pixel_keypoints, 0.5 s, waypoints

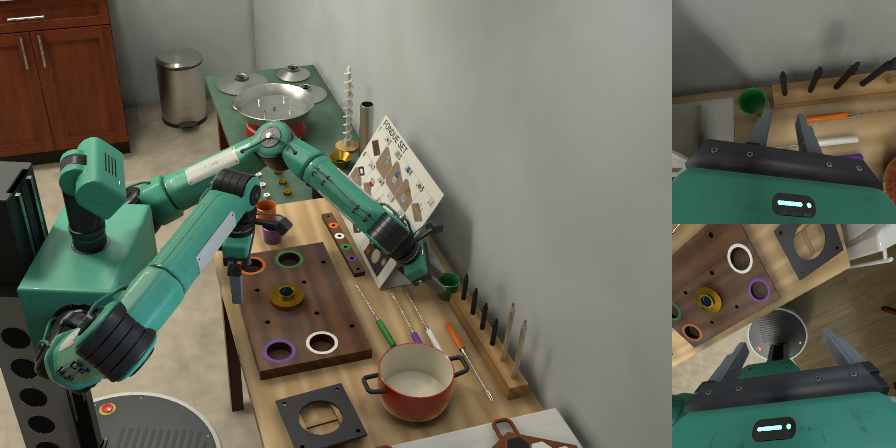R -188 107 1578, -2 81 58, -4 58 -81, 110. L 243 134 1882, 61 55 57, 4 70 -71, 36. Base. Camera 1309, 2 -81 -58

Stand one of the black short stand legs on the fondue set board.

R402506500 L585550499619594499609573501
